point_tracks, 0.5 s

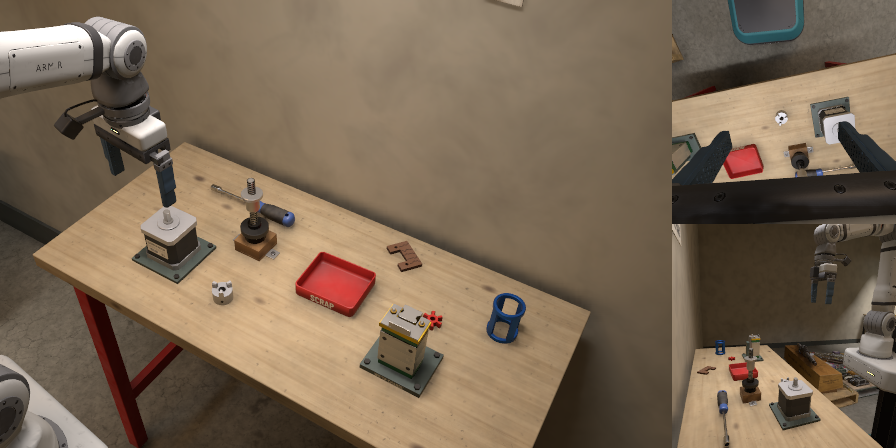R -297 -65 1031, -2 74 68, -79 -43 44, 110. Base. Camera 1012, 2 -74 -68
0: (126.2, 114.5, 0.950)
1: (169.8, 198.3, 1.003)
2: (113.8, 164.0, 1.060)
base: (0.000, 0.000, 0.000)

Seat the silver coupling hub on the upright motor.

0: (126.2, 114.4, 0.950)
1: (169.7, 198.2, 1.003)
2: (113.7, 164.0, 1.060)
base: (0.101, -0.001, -0.047)
